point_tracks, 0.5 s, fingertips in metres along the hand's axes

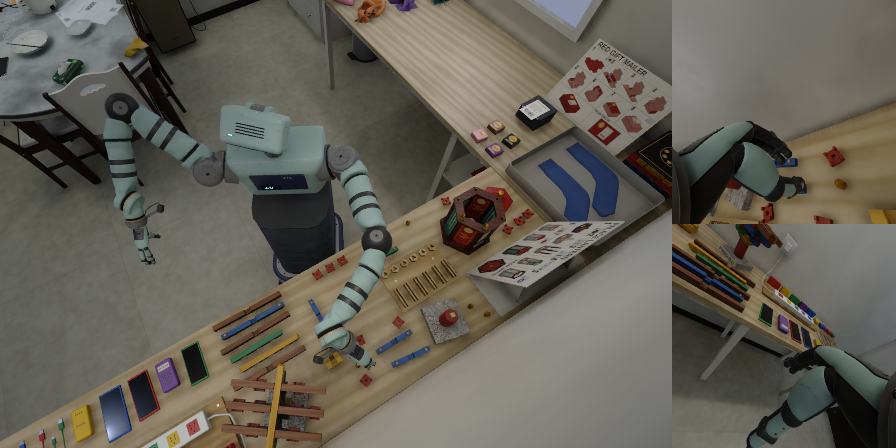R -650 90 1214, 4 44 90, 1 90 -44, 81, tips 13 -10 103, 18 89 104, 3 90 105. L 71 413 1028, 4 43 90, -87 -42 24, 28, tips 13 -19 104, 18 -59 105, 4 -60 105. Base. Camera 2052, -4 -44 -90
0: (134.9, 234.4, 1.106)
1: (157.3, 235.3, 1.236)
2: (150.8, 261.3, 1.192)
3 thumb: (0.013, -0.010, 0.103)
4 index: (0.018, 0.089, 0.104)
5 middle: (0.003, 0.090, 0.105)
10: (359.2, 355.5, 0.920)
11: (351.4, 354.7, 1.034)
12: (365.4, 362.8, 1.022)
13 thumb: (0.013, -0.019, 0.104)
14 index: (0.018, -0.059, 0.105)
15 middle: (0.004, -0.060, 0.105)
base: (0.000, 0.000, 0.000)

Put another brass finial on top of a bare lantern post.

0: (135.1, 234.2, 1.106)
1: (157.5, 235.2, 1.236)
2: (151.0, 261.2, 1.191)
10: (357.2, 360.7, 1.002)
11: (350.3, 359.7, 1.116)
12: (363.1, 367.4, 1.103)
